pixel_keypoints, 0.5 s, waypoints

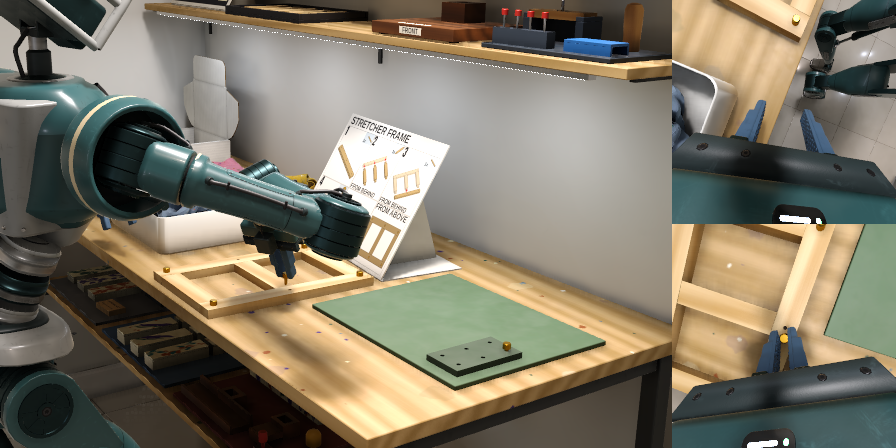R -94 86 1807, 19 77 61, 89 13 -43, 12. L -452 -6 2013, 28 96 -4, -73 18 -66, 50. Base. Camera 1445, 1 -96 -28

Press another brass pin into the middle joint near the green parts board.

R437494503447566502455569505 L268412500 B500500500
